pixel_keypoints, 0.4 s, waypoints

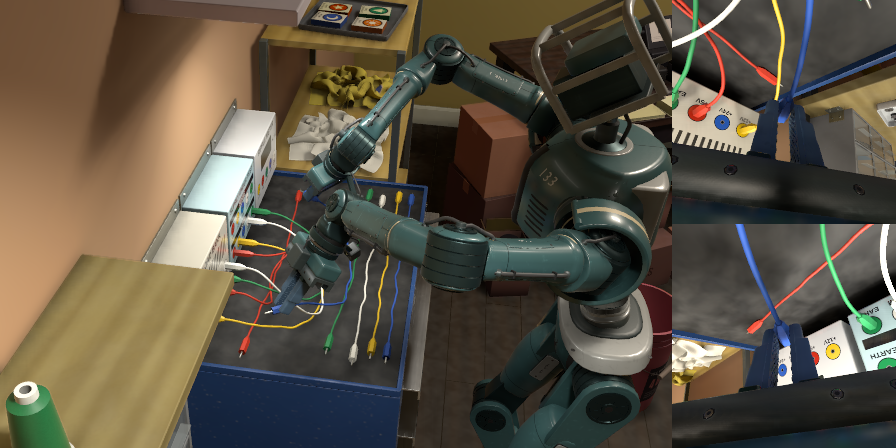R -50 -66 1815, -43 42 80, -70 40 -59, 13. L -92 142 1502, -54 80 26, 42 53 -74, 13. Base. Camera 1082, 3 -82 -57

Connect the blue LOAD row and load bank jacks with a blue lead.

R477435470447481459444488461 L448543486411611507412600502 B500500500
